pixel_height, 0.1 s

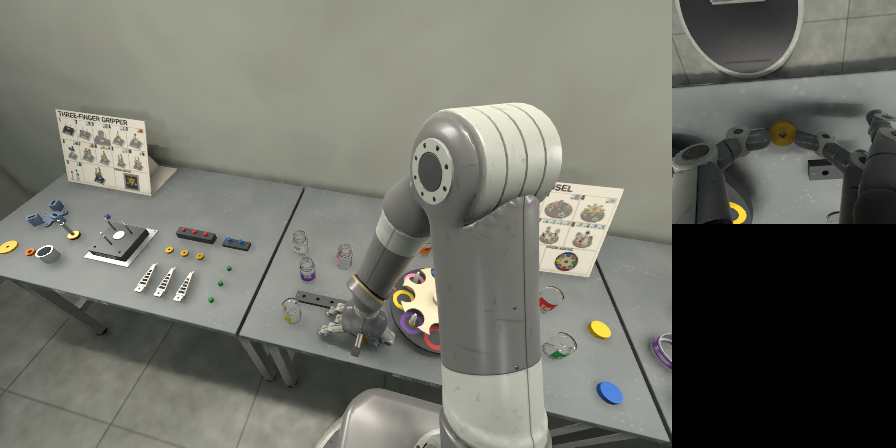R 73 826 313, 0 100 0, -94 0 35, 28, tips 0 -28 158, 30 111 167, 0 23 160, -30 111 168. Base. Camera 854, 0 75 66, 100 0 0

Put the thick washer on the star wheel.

R367328068500500500486t500503499i500492505m500495498r500493504 B500500500
